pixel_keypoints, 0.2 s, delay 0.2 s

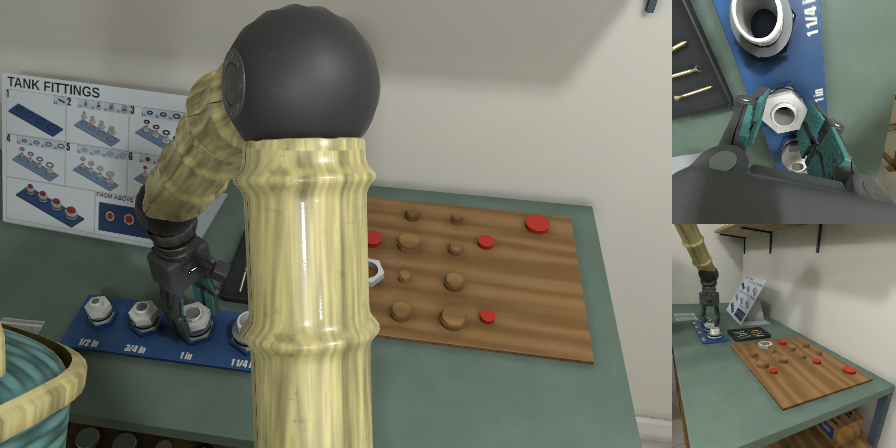R -239 145 1048, 0 74 67, -63 52 -57, 49. Base. Camera 869, -1 -74 -67

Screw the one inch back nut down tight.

R344552500375606504337651496 B500500500
